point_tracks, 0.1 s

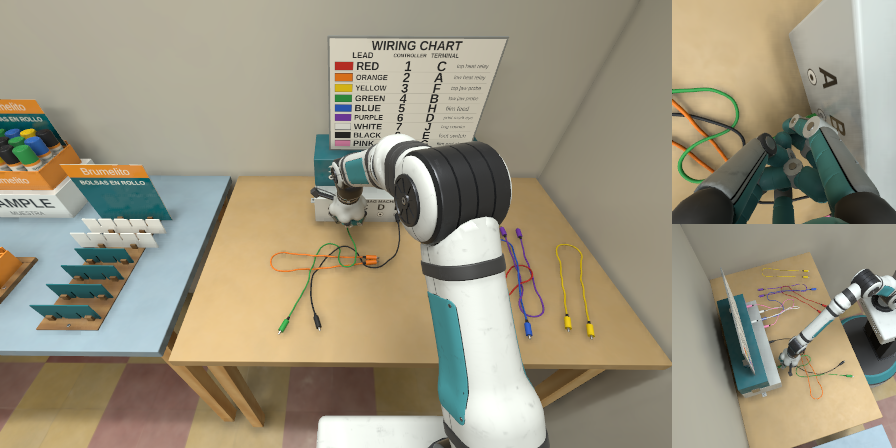R 35 1 946, 1 50 87, 97 -23 12, 15, tips 0 24 108, 12 -5 147, 9 11 147, 4 -8 126, 23 9 81. Base. Head 0 45. Camera 1557, 0 -71 -71
0: (347.2, 201.4, 0.842)
1: (340.9, 224.8, 0.944)
2: (351.9, 222.2, 0.948)
3: (0.000, 0.024, 0.108)
4: (0.012, -0.005, 0.147)
5: (0.009, 0.011, 0.147)
6: (0.004, -0.008, 0.126)
7: (0.023, 0.009, 0.081)
base: (0.000, 0.000, 0.000)
head: (0.001, 0.785)

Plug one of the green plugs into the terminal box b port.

0: (347.6, 200.8, 0.845)
1: (340.0, 224.4, 0.946)
2: (353.5, 221.2, 0.951)
3: (0.000, 0.028, 0.099)
4: (0.012, -0.002, 0.146)
5: (0.011, 0.007, 0.146)
6: (0.010, -0.014, 0.115)
7: (0.020, 0.006, 0.093)
